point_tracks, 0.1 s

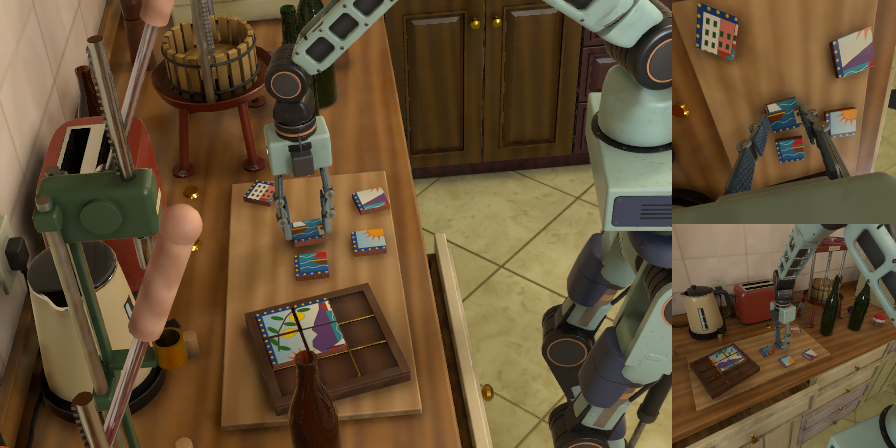R -48 -3 1702, 7 78 62, 98 -17 10, 51. Base. Camera 1100, -7 -78 -62
0: (298.8, 161.3, 1.627)
1: (284.0, 225.1, 1.698)
2: (327.0, 217.6, 1.706)
base: (0.000, 0.000, 0.000)

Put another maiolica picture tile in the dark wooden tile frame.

0: (299.7, 148.3, 1.599)
1: (287.4, 214.2, 1.668)
2: (325.7, 205.6, 1.678)
